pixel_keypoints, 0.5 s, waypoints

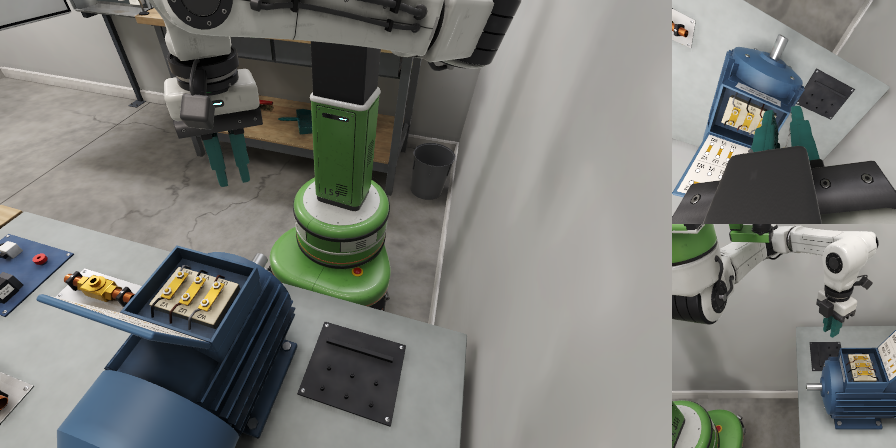R -139 -70 469, -1 70 71, 94 -24 24, 18. Base. Camera 664, 0 -70 -71

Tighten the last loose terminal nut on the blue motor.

R375286499383422500411413500 B500500500
